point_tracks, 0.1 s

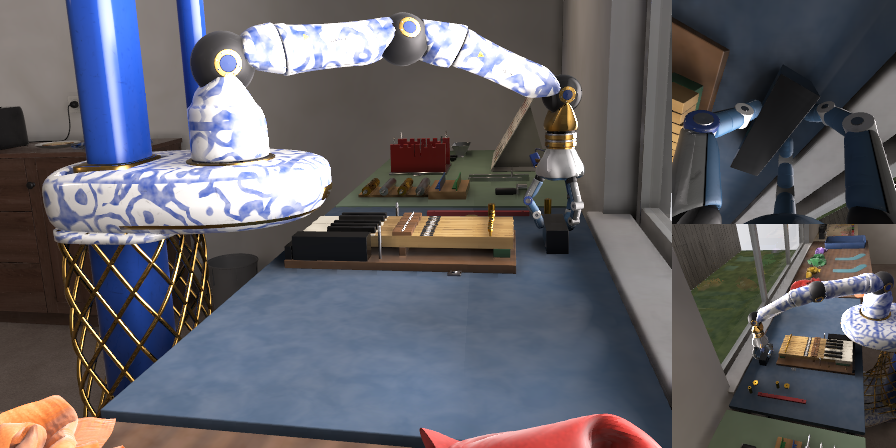R 446 -5 1373, 5 97 22, 97 1 -24, 45, tips 0 -34 146, 24 16 145, -24 17 145. Base. Camera 1137, -5 -97 -23
0: (559.3, 161.0, 1.347)
1: (540.9, 220.6, 1.381)
2: (575.2, 220.8, 1.365)
3: (0.000, -0.034, 0.146)
4: (0.024, 0.016, 0.145)
5: (-0.024, 0.017, 0.145)
base: (0.000, 0.000, 0.000)

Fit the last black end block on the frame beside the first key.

0: (559.5, 155.1, 1.344)
1: (545.0, 215.0, 1.377)
2: (571.5, 215.0, 1.364)
3: (0.000, -0.020, 0.142)
4: (0.020, 0.007, 0.143)
5: (-0.020, 0.006, 0.142)
